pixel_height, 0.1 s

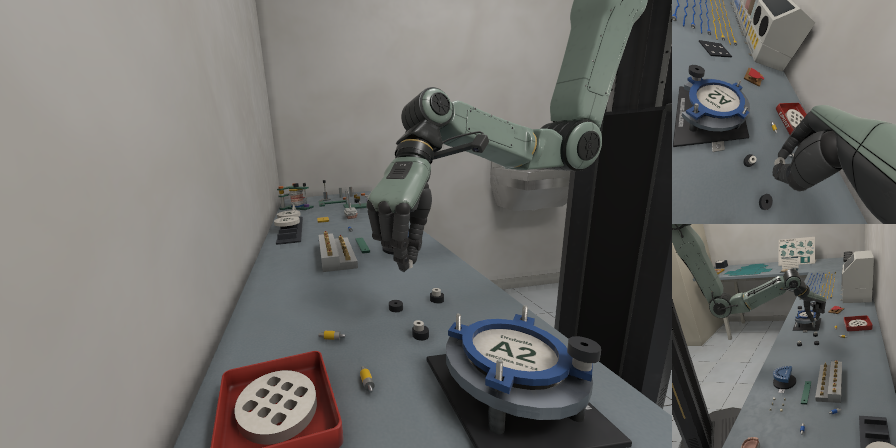R 102 195 492, 0 100 0, -64 0 -77, 1, tips 19 43 148, 21 71 150, 8 54 75, -14 51 67. Camera 317, -2 25 97, 100 8 0

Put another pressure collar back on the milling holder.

R422264127500500500499t501509497i501490497m500500500r500500501
